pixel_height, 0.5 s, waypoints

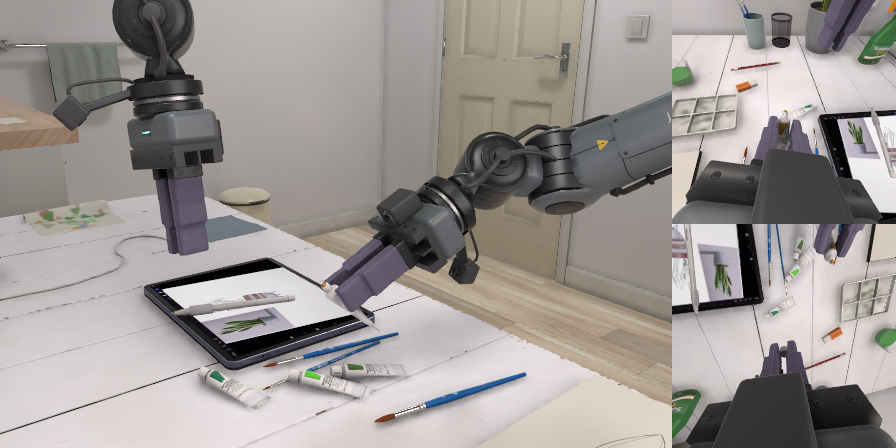R -146 195 592, 11 98 -14, 65 -18 -74, 12. L 10 250 596, -76 50 -41, -41 10 91, 20. Base. Camera 363, 0 29 96, 100 0 0

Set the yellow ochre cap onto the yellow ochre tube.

R243208205479405507497 L322282137465526539499 B500500500
